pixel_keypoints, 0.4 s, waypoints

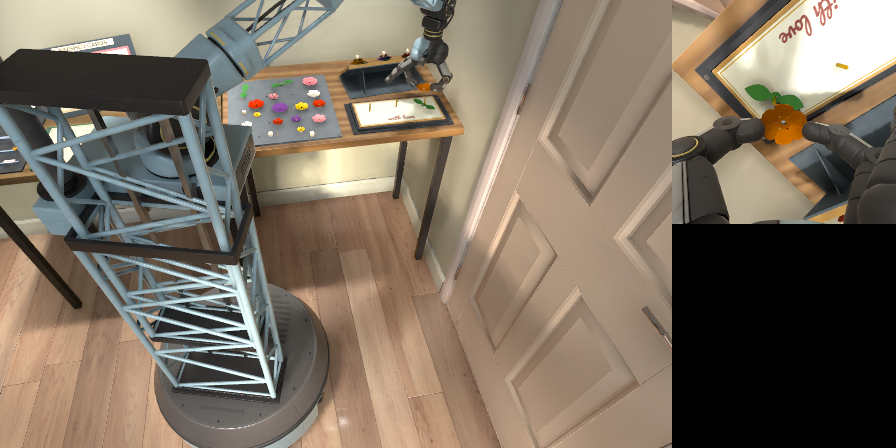R 303 -471 1484, 0 65 76, -88 -35 31, 40, tips 0 -33 158, 30 122 159, 0 30 160, -30 122 159. Camera 1691, 0 -66 -75

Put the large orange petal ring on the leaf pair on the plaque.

R594255500596307501582301499t500501500i500500500m500499499r500500500
